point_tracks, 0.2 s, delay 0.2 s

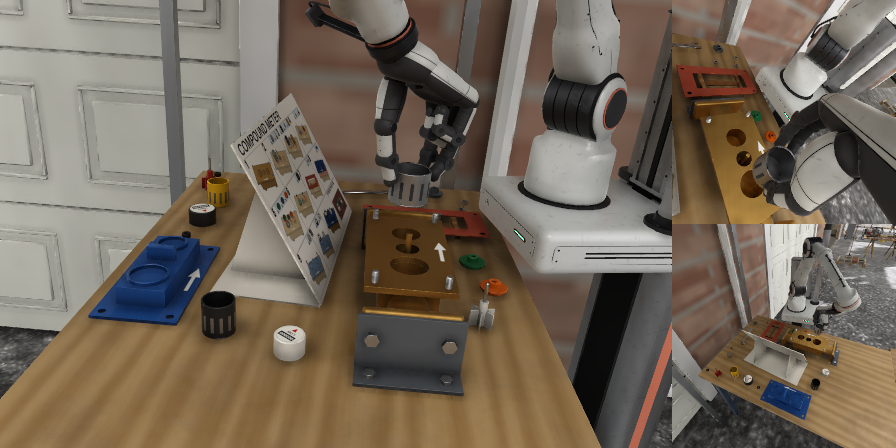R 110 -81 850, -6 91 42, 81 -20 56, 51, tips 22 30 177, 34 102 178, 9 102 178, -15 61 80, -31 59 72. Base. Camera 516, 6 -91 -40
0: (420.5, 85.0, 0.800)
1: (392.1, 171.4, 0.830)
2: (428.0, 164.2, 0.870)
3: (0.022, 0.030, 0.177)
4: (0.034, 0.102, 0.178)
5: (0.009, 0.102, 0.178)
6: (-0.015, 0.061, 0.080)
7: (-0.031, 0.059, 0.072)
base: (0.000, 0.000, 0.000)

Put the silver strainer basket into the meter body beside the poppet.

0: (419.3, 142.3, 0.826)
1: (395.4, 223.1, 0.860)
2: (424.5, 216.6, 0.889)
3: (0.023, 0.048, 0.173)
4: (0.033, 0.093, 0.176)
5: (0.009, 0.092, 0.175)
6: (-0.014, 0.060, 0.079)
7: (-0.030, 0.059, 0.073)
